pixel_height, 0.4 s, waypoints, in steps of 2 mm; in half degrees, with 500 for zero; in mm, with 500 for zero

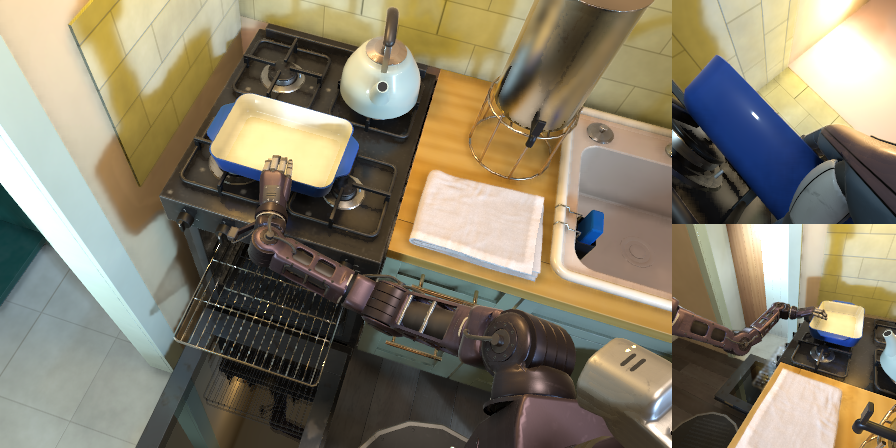R -70 939 682, 11 66 74, -4 -74 67, 60, tips 13 3 105, 18 76 106, 3 75 105, -10 76 102, -24 78 91. Camera 1869, 6 85 52, 100 -7 0

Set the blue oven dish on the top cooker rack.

R274177466500500500489t500505500i500494500m500493500r500493500l501492501
